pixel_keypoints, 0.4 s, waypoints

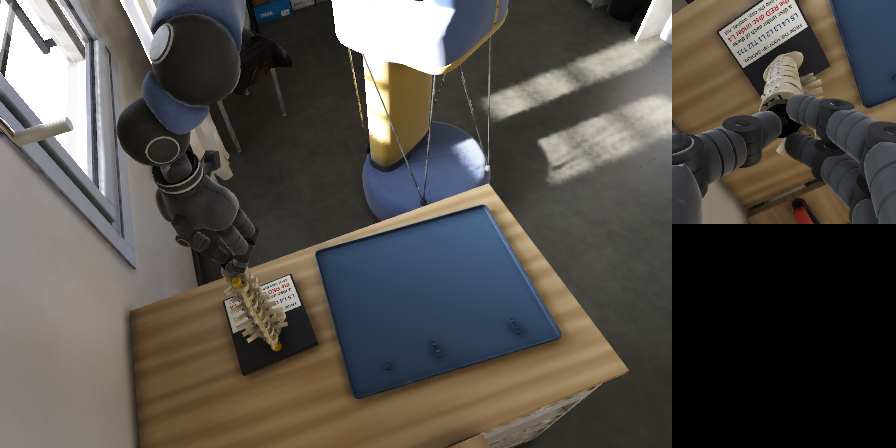R -174 50 723, 11 58 80, 97 12 -23, 2, tips 0 -13 176, 15 11 178, -15 12 178. Base. Camera 935, -11 -58 -81

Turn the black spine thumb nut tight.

R364477500381543501400547498t500495500i500506500m500506500 B500500500
